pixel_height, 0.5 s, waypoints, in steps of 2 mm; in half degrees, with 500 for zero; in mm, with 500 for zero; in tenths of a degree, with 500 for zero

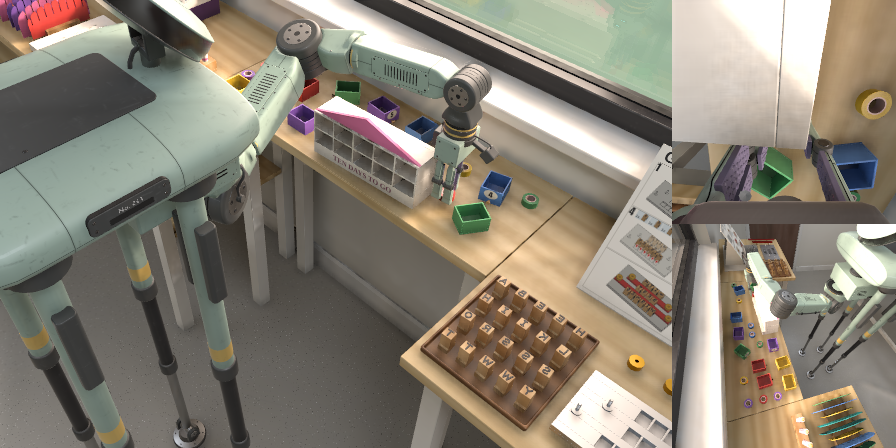R 254 920 1017, 0 100 0, 61 0 79, 34. Base. Camera 1862, 1 71 70, 100 -2 0

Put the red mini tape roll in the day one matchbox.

R449142526500500500498 B500500500
